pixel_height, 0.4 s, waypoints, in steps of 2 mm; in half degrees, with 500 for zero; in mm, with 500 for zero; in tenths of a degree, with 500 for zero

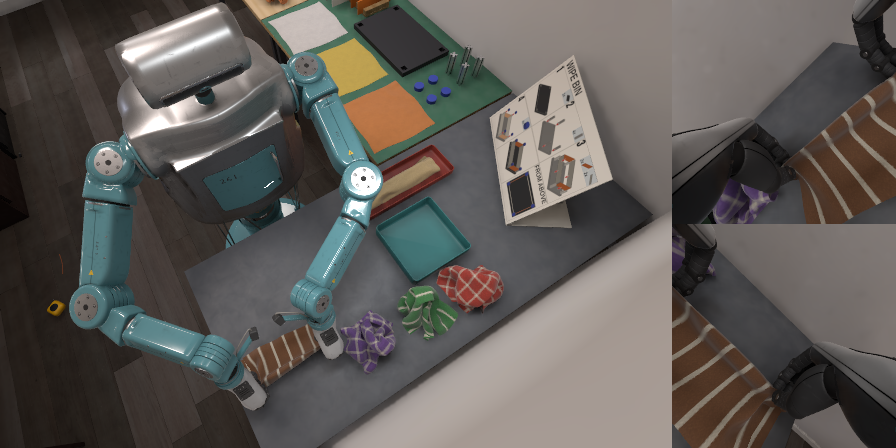R -239 979 38, -11 98 18, 51 21 -83, 0, tips 16 43 122, 22 57 124, 4 56 124. L -69 980 141, -11 98 18, -51 -21 83, 0, tips 15 -43 123, 19 -55 125, 4 -54 124. Base. Camera 1781, -4 90 44, 100 5 0

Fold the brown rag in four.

R260388395504500503500t500508497i499492497m500499499 L328344394505500503500t504480491i501516493m500506497 B500500500
